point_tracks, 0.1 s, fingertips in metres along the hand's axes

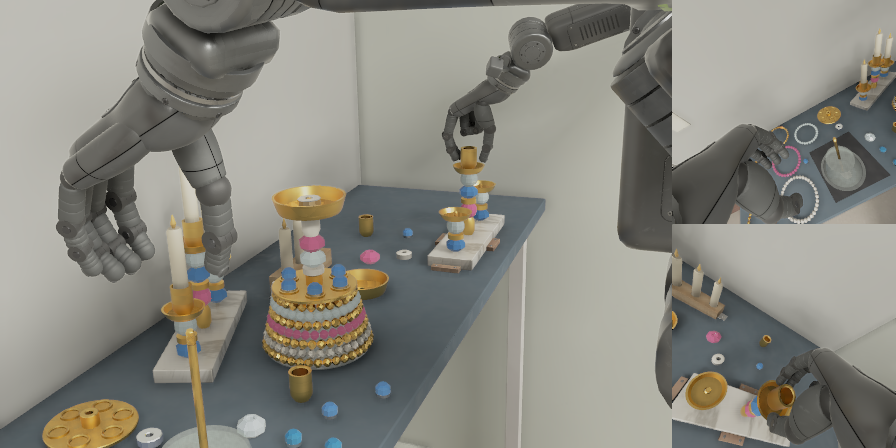R 243 -128 1422, 6 95 31, -82 -13 56, 36, tips 15 21 125, 24 72 126, 6 72 126, -10 41 64, -22 40 57. L -110 19 533, 13 87 48, 91 9 -40, 47, tips 15 -16 124, 21 -78 126, 4 -78 125, -12 -78 122, -27 -80 109. Base. Camera 518, -5 -95 -32
0: (468.6, 86.3, 1.385)
1: (483.3, 153.9, 1.407)
2: (455.0, 151.3, 1.438)
3 thumb: (0.015, 0.021, 0.125)
4 index: (0.024, 0.072, 0.126)
5 middle: (0.006, 0.072, 0.126)
6 ring: (-0.010, 0.041, 0.064)
7 little: (-0.022, 0.040, 0.057)
10: (129.2, 82.1, 0.475)
11: (215.9, 255.8, 0.520)
12: (133.7, 245.2, 0.547)
13 thumb: (0.015, -0.016, 0.124)
14 index: (0.021, -0.078, 0.126)
15 middle: (0.004, -0.078, 0.125)
16 ring: (-0.012, -0.078, 0.122)
17 little: (-0.027, -0.080, 0.109)
base: (0.000, 0.000, 0.000)

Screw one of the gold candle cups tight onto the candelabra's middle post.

0: (469.3, 85.8, 1.385)
1: (484.7, 152.6, 1.413)
2: (453.6, 151.7, 1.432)
5 middle: (0.006, 0.073, 0.126)
6 ring: (-0.010, 0.041, 0.065)
7 little: (-0.022, 0.040, 0.059)
10: (129.2, 82.0, 0.475)
11: (216.1, 255.7, 0.520)
12: (133.6, 245.1, 0.547)
13 thumb: (0.015, -0.015, 0.124)
